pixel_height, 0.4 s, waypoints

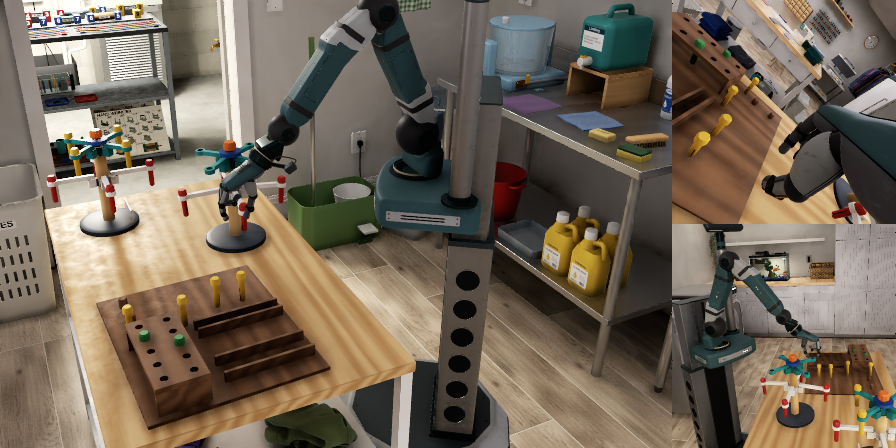R -242 785 1574, -10 99 -2, -91 -10 -40, 22, tips 15 21 124, 15 72 125, 6 44 74. Base. Camera 978, 0 46 89, 100 0 0

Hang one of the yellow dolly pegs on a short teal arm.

R239254130525450506501t500500500i500500500m499500500 B500500500
